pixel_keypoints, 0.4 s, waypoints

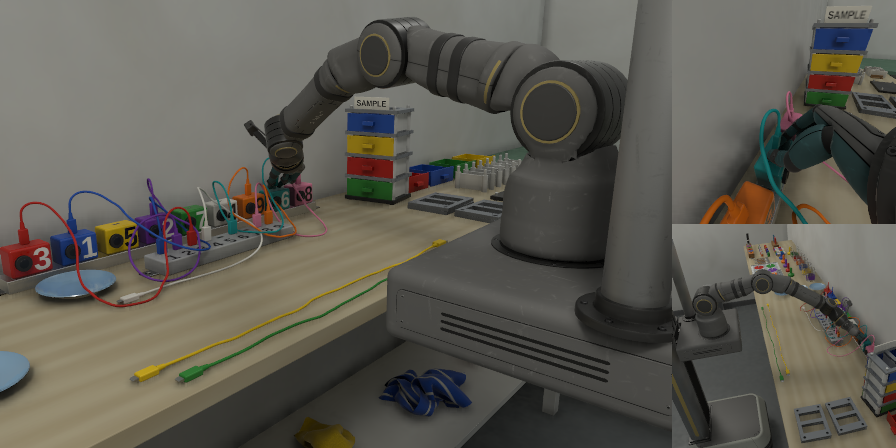R -127 -83 1257, -51 57 64, 66 -22 72, 4, tips 15 28 104, 13 52 105, 5 37 58. Base. Camera 326, 0 -96 -26

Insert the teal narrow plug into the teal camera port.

R468369498436431492448428499t497492501i500506501m500500504 B500500500
